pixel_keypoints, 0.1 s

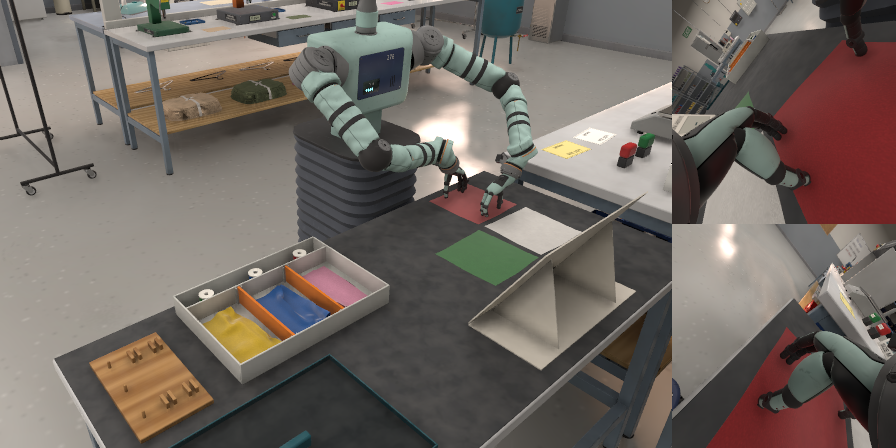R 389 -106 1877, 1 87 50, 77 -32 55, 57, tips 13 4 105, 18 74 105, 3 75 106. L 486 -46 1773, 1 87 49, 77 -32 55, 60, tips 13 -3 104, 17 -76 105, 3 -75 105. Base. Camera 856, 0 -87 -50

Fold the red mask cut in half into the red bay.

R619403501610456504621449498t502510500i500491500m500489500 L659426501662472503645484500t500499500i500500500m500496501
